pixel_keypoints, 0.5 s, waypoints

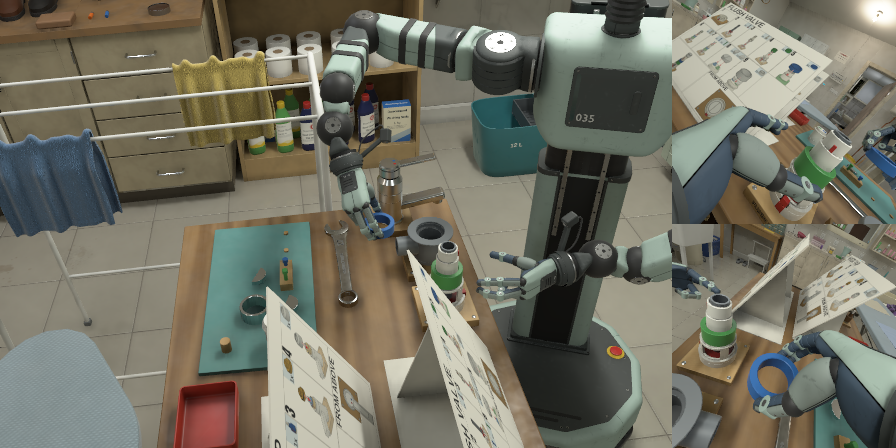R 81 0 1264, 48 72 50, -14 63 -77, 52, tips 12 5 105, 20 70 105, 5 70 105, -8 36 47. L 280 86 1199, -90 -14 41, 41 -58 70, 78, tips 13 7 104, 20 -82 107, 5 -86 105, -8 -34 56. Base. Camera 950, -6 -78 -62

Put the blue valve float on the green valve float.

R578425423607486423606515429t502518499i499491499m500492498r500500500 L719586500657545498644593502t500500500i500496499m500500500r500500500 B500500500
